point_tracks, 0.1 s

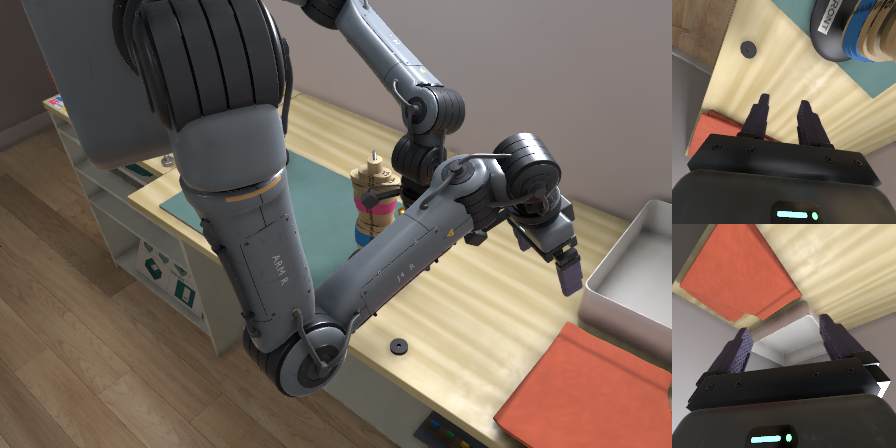R 316 57 908, 39 61 69, -37 -59 72, 94. L 160 54 1105, 13 76 64, 28 -65 71, 41. Base. Camera 948, -7 -75 -65
0: (535.1, 211.4, 0.825)
1: (572.9, 287.0, 0.867)
2: (525.2, 238.3, 0.949)
10: (420.6, 201.2, 1.029)
11: (426.5, 241.8, 1.127)
12: (420.4, 264.8, 1.084)
base: (0.000, 0.000, 0.000)

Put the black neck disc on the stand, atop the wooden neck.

0: (534.9, 211.6, 0.825)
1: (572.6, 287.2, 0.867)
2: (524.9, 238.5, 0.949)
10: (417.7, 233.2, 1.035)
11: (419.6, 270.4, 1.135)
12: (414.5, 294.7, 1.091)
